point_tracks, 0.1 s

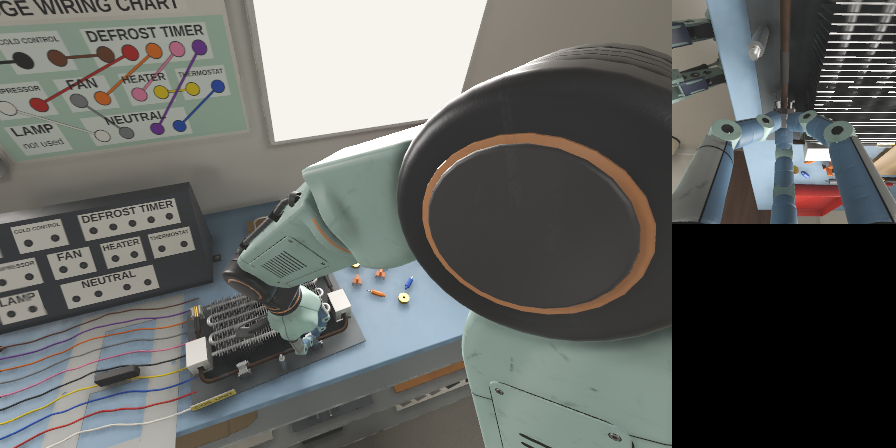R -49 217 593, 22 64 74, 11 -77 63, 1, tips 0 -10 146, 7 5 146, -6 3 145. Base. Camera 633, 0 -72 -69
0: (290.3, 306.1, 0.505)
1: (309.6, 337.3, 0.587)
2: (311.3, 326.8, 0.600)
3: (0.000, -0.010, 0.146)
4: (0.007, 0.005, 0.146)
5: (-0.006, 0.003, 0.145)
base: (0.000, 0.000, 0.000)

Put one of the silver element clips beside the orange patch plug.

0: (299.6, 300.3, 0.504)
1: (309.6, 335.6, 0.583)
2: (311.4, 325.9, 0.597)
3: (0.000, 0.001, 0.141)
4: (-0.005, -0.004, 0.137)
5: (0.006, -0.004, 0.137)
